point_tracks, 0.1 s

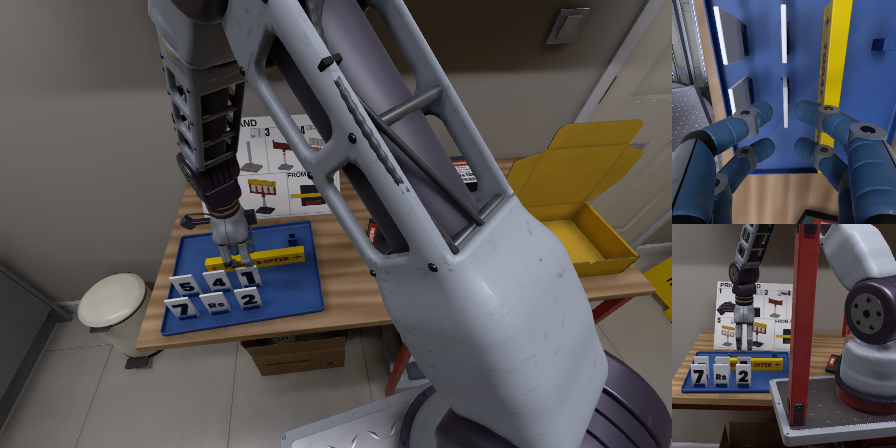R -214 72 706, 0 68 74, -17 -72 67, 17, tips 18 -16 147, 18 17 147, -18 17 147, -18 -17 147. Base. Head -17 47. Camera 1505, 0 -68 -73
0: (227.9, 218.3, 0.617)
1: (240.9, 261.2, 0.693)
2: (241.5, 248.3, 0.718)
3: (0.018, -0.016, 0.147)
4: (0.018, 0.017, 0.147)
5: (-0.018, 0.017, 0.147)
6: (-0.018, -0.017, 0.147)
base: (0.000, 0.000, 0.000)
head: (-0.289, 0.825)

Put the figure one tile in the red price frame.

0: (228.0, 221.1, 0.624)
1: (241.1, 263.3, 0.699)
2: (241.5, 250.5, 0.724)
3: (0.018, -0.016, 0.146)
5: (-0.018, 0.017, 0.146)
